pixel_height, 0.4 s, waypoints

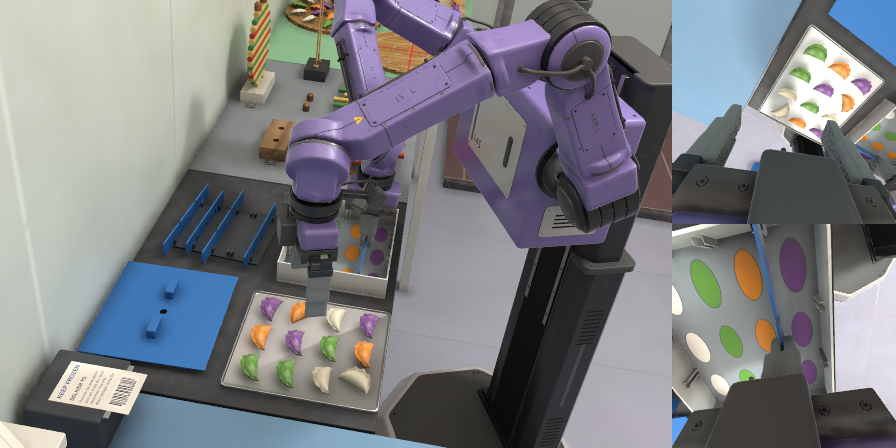R 136 879 1211, 0 100 0, 99 0 -16, 2. L 22 699 845, 0 100 0, -22 0 98, 94. Base. Camera 926, 5 57 82, 100 -9 0

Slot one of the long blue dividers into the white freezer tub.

R365242034500500500498 L307282227 B500500500
